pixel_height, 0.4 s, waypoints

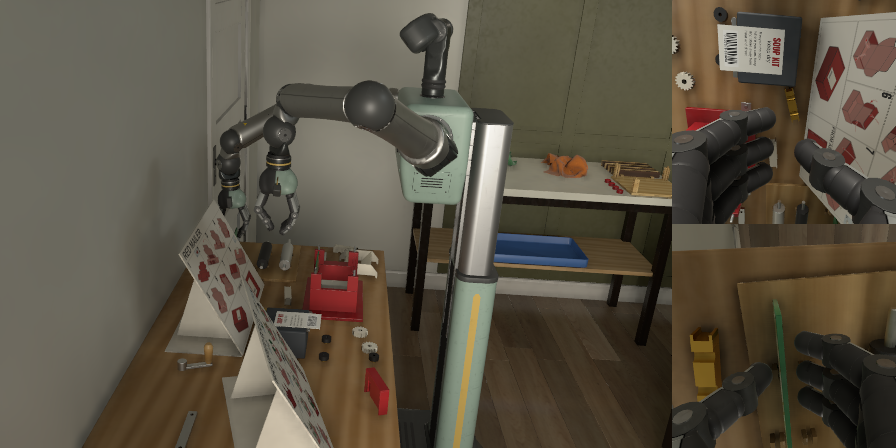R -288 836 2117, 9 100 0, 100 -9 0, 17, tips 0 -18 145, 23 17 147, 0 17 146, -23 17 147. L -110 602 1579, 1 100 1, -100 0 3, 14, tips 0 17 145, 23 -15 146, 0 -15 146, -23 -15 146. Base. Camera 909, 2 35 94, 100 -6 0

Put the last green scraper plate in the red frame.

R234231067500500500501t500500500i500500500m500500500r500500500 L276224307500500500501t500501500i500500500m500500500r500499500 B500500500
